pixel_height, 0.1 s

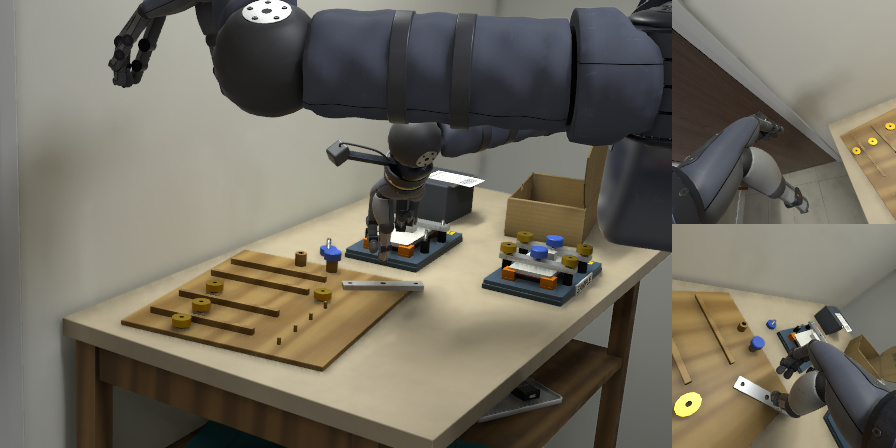R 99 514 1582, 0 100 3, -11 -3 99, 25, tips 15 27 125, 24 67 125, 6 68 126, -10 40 66, -21 39 59. L -164 221 1255, 0 100 0, 95 0 -30, 96, tips 15 12 123, 21 -106 124, 4 -106 125, -13 -107 122, -28 -104 102. Base. Camera 578, 2 29 96, 100 -6 0

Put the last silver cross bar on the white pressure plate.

R376260049500497500501t500499500i500500500m500500500r500500500l500500500 L178079357 B500500500
